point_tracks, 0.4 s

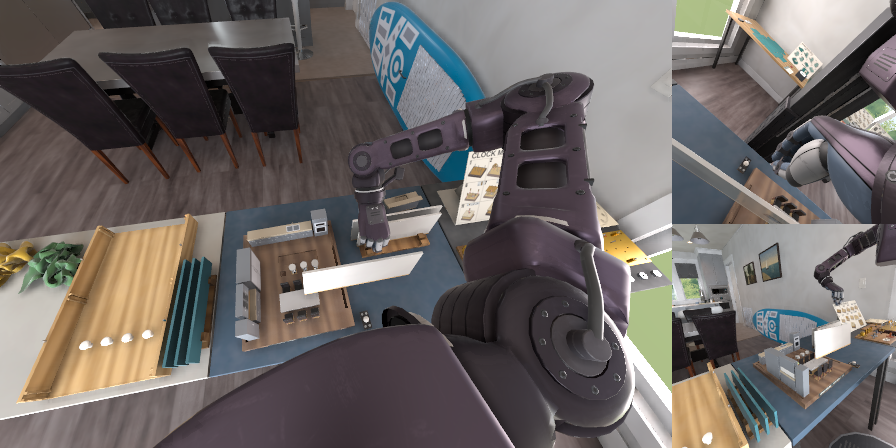R 96 45 545, 1 56 83, 20 81 -55, 0, tips 13 36 103, 20 45 104, 5 45 104, -8 35 50, -18 33 46. Base. Head -25 58. Camera 809, 0 -53 -85
0: (382.6, 211.5, 0.446)
1: (373.1, 237.9, 0.550)
2: (375.6, 244.9, 0.539)
3: (0.013, 0.036, 0.103)
4: (0.020, 0.045, 0.104)
5: (0.005, 0.045, 0.104)
6: (-0.008, 0.035, 0.050)
7: (-0.018, 0.033, 0.046)
base: (0.000, 0.000, 0.000)
head: (-0.434, 1.012)

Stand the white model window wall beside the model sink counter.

0: (383.7, 210.3, 0.450)
1: (373.6, 236.3, 0.556)
2: (376.5, 244.4, 0.543)
3: (0.013, 0.031, 0.104)
4: (0.020, 0.048, 0.105)
5: (0.005, 0.047, 0.106)
6: (-0.008, 0.033, 0.055)
7: (-0.017, 0.032, 0.049)
base: (0.000, -0.001, 0.000)
head: (-0.432, 1.012)
